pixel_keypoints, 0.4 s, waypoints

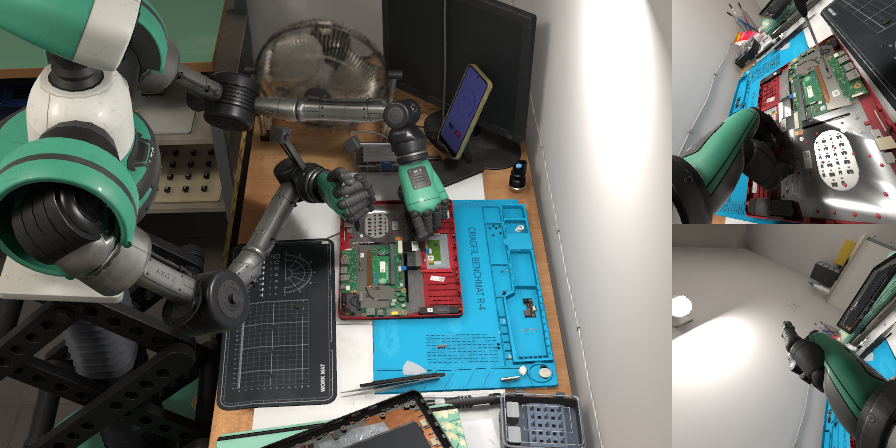R 81 -75 1574, 91 -24 -34, -15 57 -80, 0, tips 54 100 77, 23 46 56, 5 45 53, -13 42 46, -29 41 43. L 145 19 1787, 7 74 67, -29 -63 72, 1, tips 18 -35 107, 18 -59 108, 6 -43 74, -10 -40 66, -22 -39 60. Base. Camera 1246, -6 -73 -68

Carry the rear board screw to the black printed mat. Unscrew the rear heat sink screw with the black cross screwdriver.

R482460499549423503549432503t501500500i500501499m500503499r500502499l500501500 L578442503575509504580523502t500500499i500498503m500500500r500500500l500500500 B500500500
